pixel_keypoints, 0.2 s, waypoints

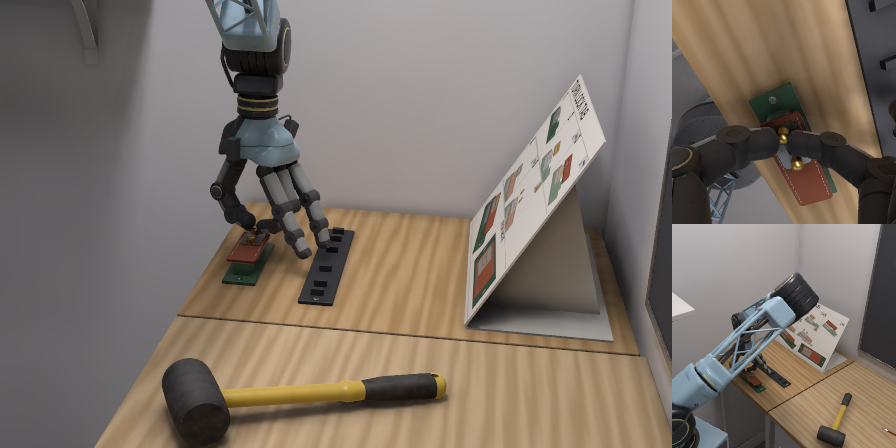R -120 7 1682, -4 95 32, 84 20 -51, 6, tips 0 -16 158, 30 100 173, 0 13 160, -30 107 171. Camera 604, 4 -94 -33

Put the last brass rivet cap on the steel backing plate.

R421390500412502501428508499t500499500i500499501m500501500r500501500
